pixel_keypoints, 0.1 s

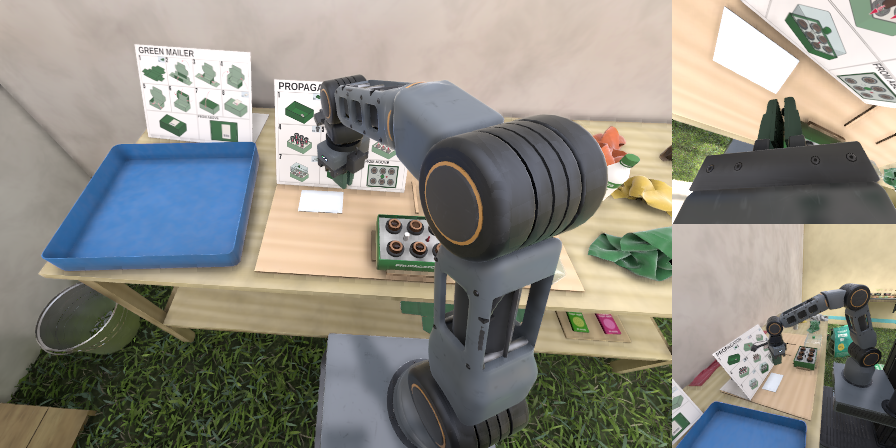R 15 -102 638, 0 58 81, 77 -52 38, 6. Base. Camera 553, 0 -59 -81

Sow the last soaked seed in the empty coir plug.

R523370473514444473524432480
